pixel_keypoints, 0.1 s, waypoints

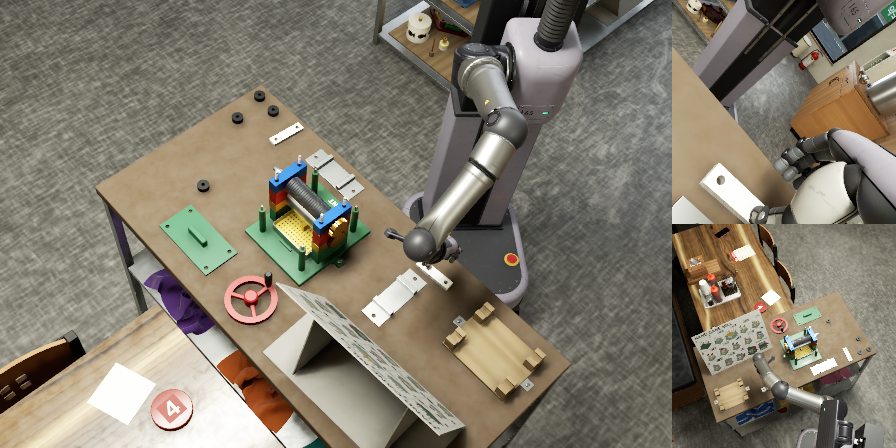R 231 82 1851, -3 56 83, 75 -54 39, 36, tips 12 15 105, 18 64 105, 3 64 105, -11 64 102. Base. Camera 1646, 6 -54 -84

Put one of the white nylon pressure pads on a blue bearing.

R608517509590571508608547510t500500500i500500500m500500500r500500500 B500500500
